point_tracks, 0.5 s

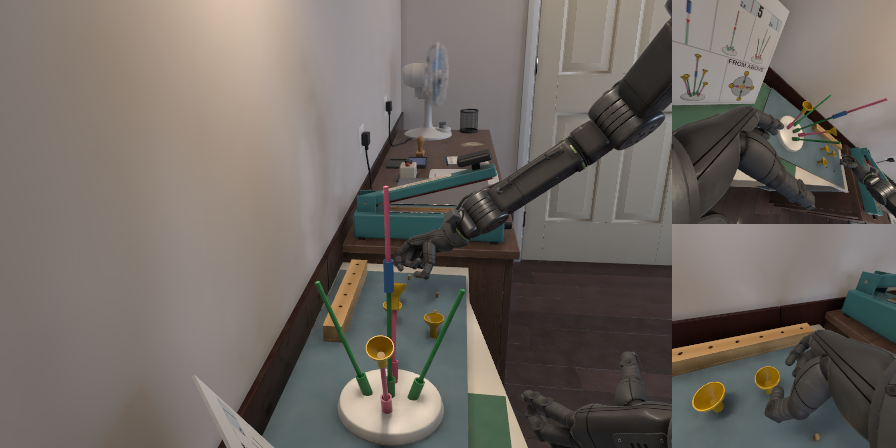R 145 105 1126, -44 89 -8, -62 -24 75, 19, tips 14 17 90, 14 62 92, 5 37 62, -8 34 55, -18 33 50. L 234 152 532, 8 -21 97, 87 -46 -17, 81, tips 13 10 103, 18 -89 104, 3 -90 105, -11 -90 102, -24 -88 86. Base. Camera 533, -5 -93 -36
0: (431.4, 221.8, 1.135)
1: (413.2, 277.5, 1.111)
2: (399.4, 271.6, 1.140)
3: (0.014, 0.017, 0.090)
4: (0.014, 0.062, 0.092)
5: (0.005, 0.037, 0.062)
6: (-0.008, 0.034, 0.055)
7: (-0.018, 0.033, 0.050)
10: (634.6, 459.4, 0.415)
11: (629.5, 359.1, 0.523)
12: (530.3, 402.1, 0.540)
13: (0.013, 0.010, 0.103)
14: (0.018, -0.089, 0.104)
15: (0.003, -0.090, 0.105)
16: (-0.011, -0.090, 0.102)
17: (-0.024, -0.088, 0.086)
base: (0.000, 0.000, 0.000)

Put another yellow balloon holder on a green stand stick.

0: (431.6, 233.2, 1.151)
1: (413.3, 288.6, 1.132)
2: (400.1, 281.9, 1.163)
4: (0.013, 0.062, 0.091)
7: (-0.018, 0.033, 0.049)
10: (634.6, 459.8, 0.415)
11: (629.7, 359.2, 0.523)
12: (530.4, 402.2, 0.540)
